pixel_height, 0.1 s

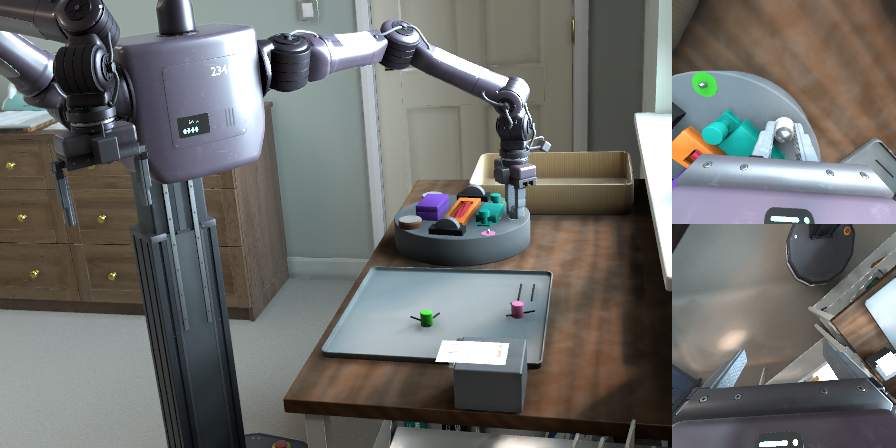R -378 377 1244, 0 100 0, 81 0 59, 110. L 370 690 1966, -1 100 0, 37 0 -93, 26. Base. Camera 778, -3 33 94, 100 9 0

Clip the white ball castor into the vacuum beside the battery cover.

R107207400 L514208093500500500511 B500500500
